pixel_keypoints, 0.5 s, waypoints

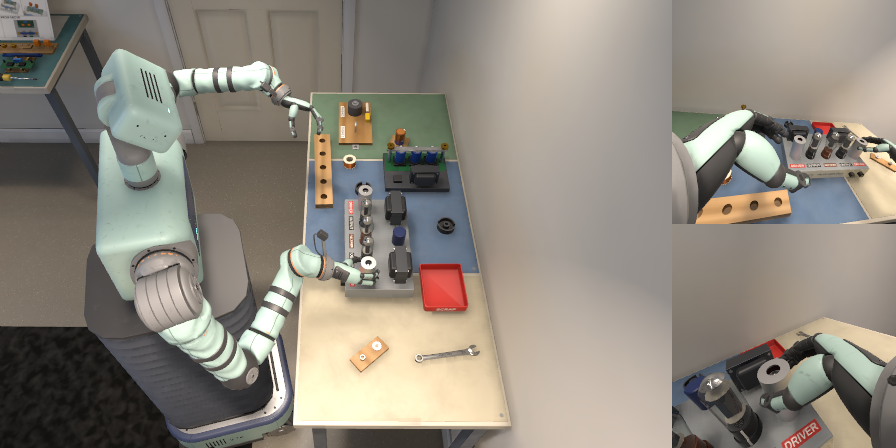R 84 114 1341, 61 -16 78, 70 58 -42, 46, tips 13 10 105, 18 68 106, 4 68 106. L -83 -262 1434, 17 99 -2, -98 16 -13, 56, tips 13 -5 105, 18 -74 106, 4 -74 105. Base. Camera 1262, 0 -60 -80

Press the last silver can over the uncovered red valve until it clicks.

R504580502523554500538573504t500505500i500495500m500495500 L463300500t500500500m500500500 B500500500
